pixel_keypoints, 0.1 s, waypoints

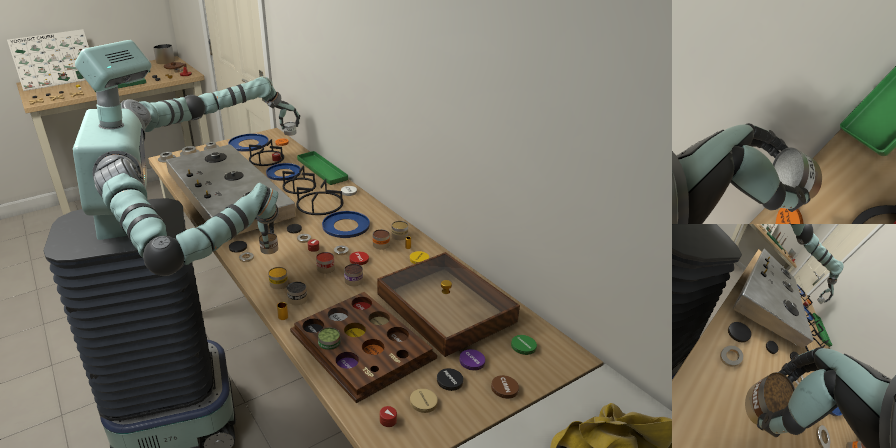R -194 42 1646, 4 86 51, 1 -51 86, 45, tips 13 9 105, 20 67 106, 6 67 105. L -191 -407 2378, 4 86 51, -87 28 -40, 45, tips 13 -11 105, 20 -69 105, 5 -69 105. Base. Camera 969, -4 -86 -51

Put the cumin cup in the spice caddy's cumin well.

R427462497430524501433510494t501520497i499489499m500490498 L451310500448354501458350499t501481497i499510499m500510498 B500500499
